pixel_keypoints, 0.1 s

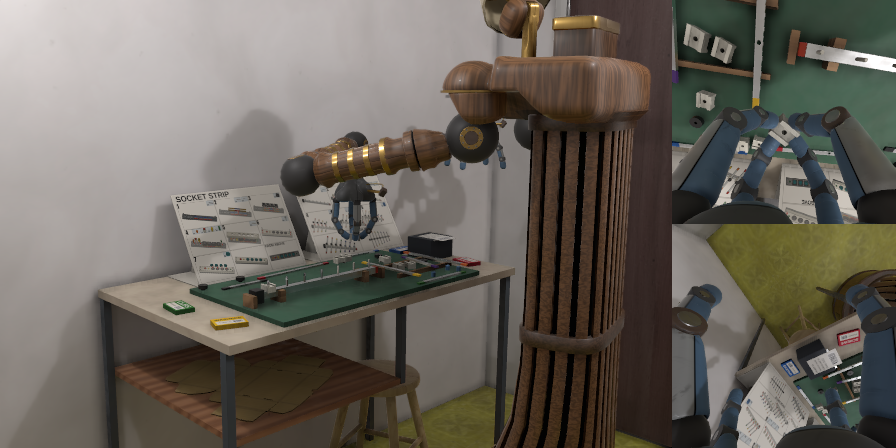R 516 -227 2759, 0 99 17, -54 14 -83, 195, tips 0 -110 179, 109 0 179, 0 109 179, -109 0 179. L 58 32 2345, 0 98 18, 11 18 -98, 23, tips 0 22 178, 23 0 178, 0 -21 178, -23 0 178. Base. Camera 573, 0 -98 -17

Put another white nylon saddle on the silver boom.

R638360500647405500625411500 L509461481509519483509517478t500491495i484500492m500514493r516500492 B500500500
